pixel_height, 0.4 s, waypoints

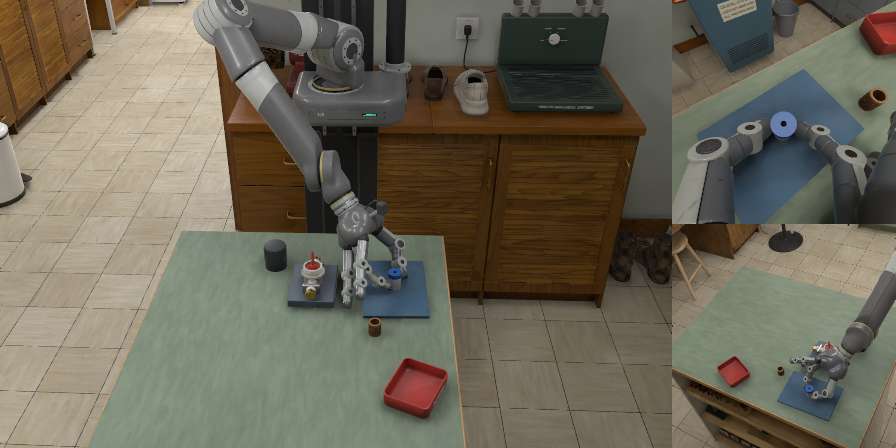R 104 960 1274, 53 71 -46, -66 1 -75, 25, tips 0 -26 176, 30 125 157, 0 22 178, -30 121 160. Camera 996, -1 54 84, 100 2 0

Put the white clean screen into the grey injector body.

R391276034500500500483t500505499i500496504m500492497r500501499
